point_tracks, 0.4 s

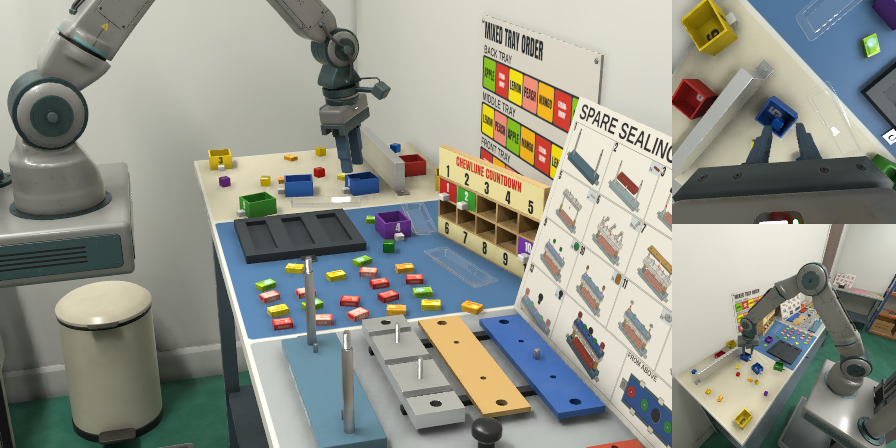R 31 -118 1702, 15 91 39, -46 41 -78, 34. Base. Camera 558, -3 -93 -36
0: (342.0, 100.8, 1.655)
1: (357.2, 156.2, 1.723)
2: (344.6, 166.3, 1.681)
base: (0.000, 0.000, 0.000)

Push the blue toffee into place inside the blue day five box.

0: (354.4, 93.5, 1.658)
1: (370.5, 152.1, 1.715)
2: (345.4, 158.2, 1.689)
